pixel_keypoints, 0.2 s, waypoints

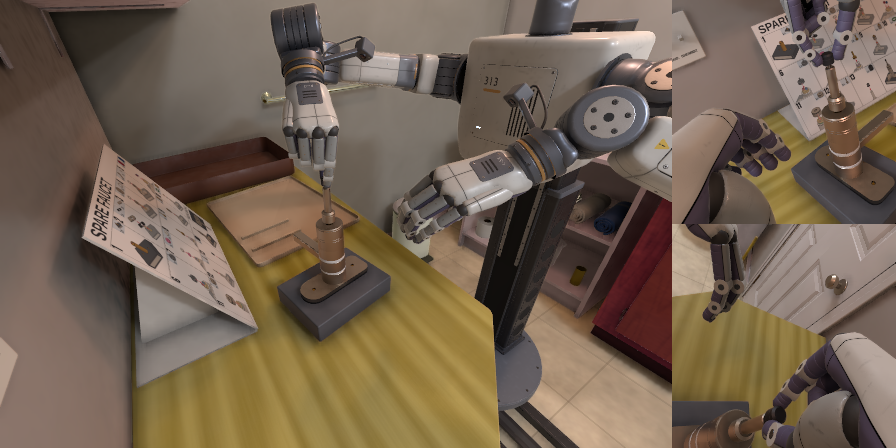R -17 -76 487, 4 85 52, 17 50 -85, 3, tips 15 35 124, 16 60 125, 6 45 62, -10 43 56, -22 42 51. L 136 -7 464, -30 61 73, 93 2 37, 60, tips 15 -9 124, 21 -84 126, 4 -84 126, -12 -85 121, -28 -87 109. Base. Camera 1314, -6 -84 -54

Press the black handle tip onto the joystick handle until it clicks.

R483313507487429502489435510t501511497i502490496m500500500r500500500l500500500 L639401499t500499500i500500500m500500500r500500500l500500501
